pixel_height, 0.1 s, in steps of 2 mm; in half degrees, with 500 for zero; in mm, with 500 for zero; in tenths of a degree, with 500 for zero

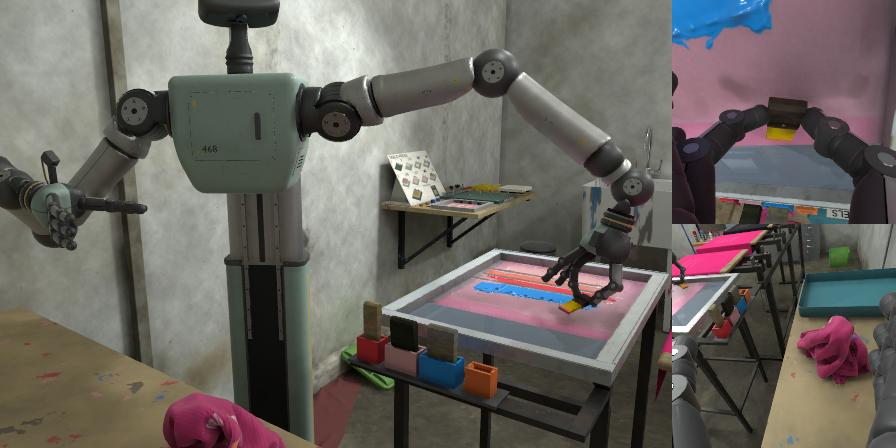R -396 167 896, 89 17 -42, -44 8 -90, 126, tips 0 -75 145, 23 74 147, 0 74 147, -23 74 147. L 510 374 1059, -33 95 -1, 48 16 -86, 21, tips 0 21 144, 23 -80 144, 0 -18 146, -23 -83 143. Base. Camera 1327, 0 20 98, 100 2 0

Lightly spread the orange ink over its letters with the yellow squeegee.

R104218580 L587288479506477490485t500479492i500502501m500529485r500502501 B500500500
